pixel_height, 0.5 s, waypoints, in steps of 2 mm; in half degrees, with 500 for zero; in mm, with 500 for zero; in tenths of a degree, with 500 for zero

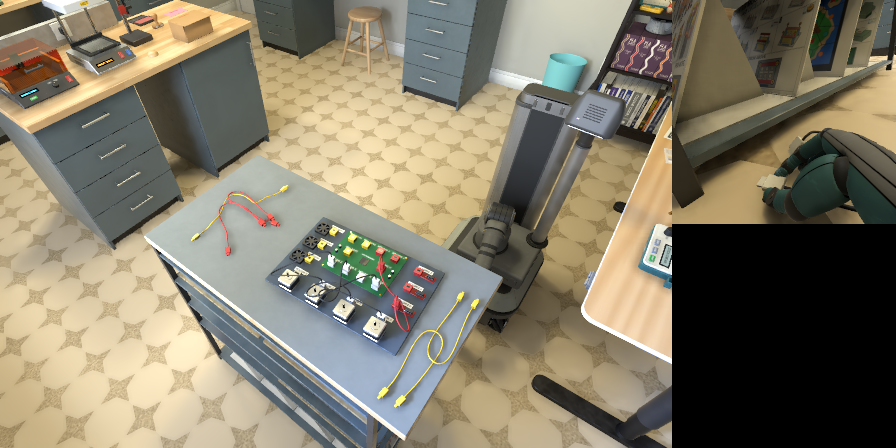R 310 1749 757, -19 61 -77, -97 -1 23, 3, tips 14 30 104, 14 55 106, 5 37 54. Base. Camera 1758, -4 73 68, 100 5 0

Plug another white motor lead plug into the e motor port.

R426361016500500499497t499505498i500492498m500501499 B500500500
